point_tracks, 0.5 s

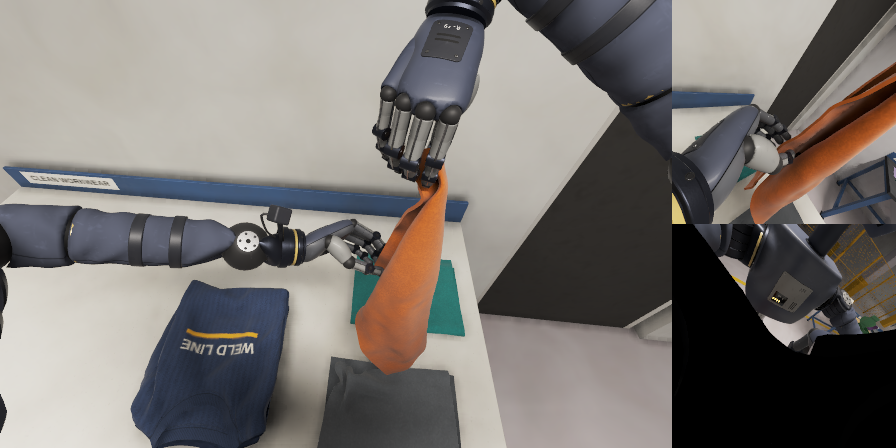R 98 -60 336, -2 69 72, -44 64 -63, 0, tips 17 44 122, 21 58 125, 4 54 122, -13 53 122, -28 55 109. L 75 67 523, 83 56 1, -46 67 -59, 16, tips 15 -33 124, 21 -63 125, 4 -65 125, -12 -63 122, -27 -64 109. Base. Head 6 49. Camera 1601, 0 -66 -75
0: (459.1, 45.2, 0.249)
1: (427.7, 162.9, 0.342)
2: (423.0, 172.7, 0.329)
3: (0.017, 0.044, 0.122)
4: (0.021, 0.058, 0.125)
5: (0.004, 0.054, 0.122)
6: (-0.013, 0.053, 0.122)
7: (-0.028, 0.055, 0.109)
10: (321.0, 222.4, 0.522)
11: (375.6, 270.5, 0.513)
12: (383.4, 254.7, 0.534)
13: (0.015, -0.033, 0.124)
14: (0.021, -0.063, 0.125)
15: (0.004, -0.065, 0.125)
16: (-0.012, -0.063, 0.122)
17: (-0.027, -0.064, 0.109)
base: (0.000, 0.000, 0.000)
head: (0.099, 0.849)

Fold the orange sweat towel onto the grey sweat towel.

0: (458.8, 45.1, 0.249)
1: (427.4, 162.8, 0.342)
2: (422.8, 172.6, 0.329)
3: (0.018, 0.060, 0.115)
4: (0.020, 0.045, 0.120)
5: (0.004, 0.053, 0.122)
7: (-0.027, 0.055, 0.109)
10: (321.0, 222.8, 0.523)
11: (376.1, 269.8, 0.514)
12: (382.9, 256.2, 0.532)
13: (0.015, -0.036, 0.123)
14: (0.021, -0.060, 0.125)
15: (0.004, -0.062, 0.124)
16: (-0.012, -0.061, 0.122)
17: (-0.028, -0.063, 0.109)
head: (0.097, 0.850)
